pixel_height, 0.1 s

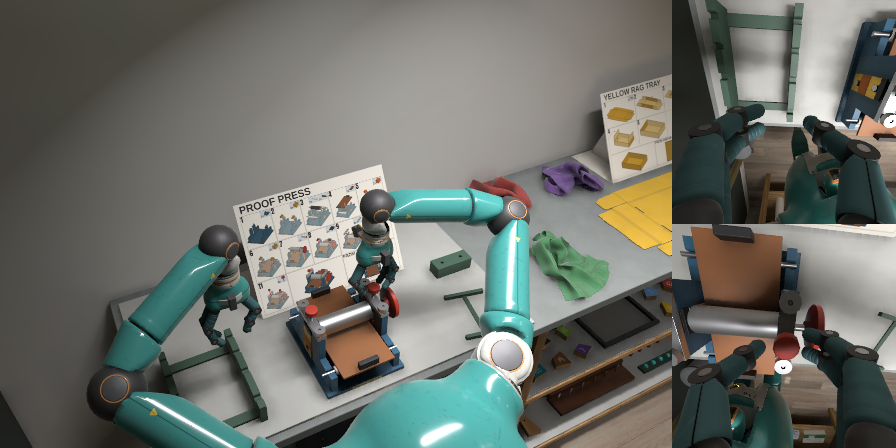R 82 995 1009, 0 100 2, 83 -1 56, 40, tips 0 -29 145, 12 28 147, -12 28 147. L -215 956 838, 0 100 -1, 90 1 44, 42, tips 0 30 145, 12 -29 147, -12 -29 147. Base. Camera 1177, 0 63 78, 100 0 0

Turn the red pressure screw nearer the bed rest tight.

R372285182500441499500t500500500i500500500m500500500 L232330221i500500500m500500500 B500500500
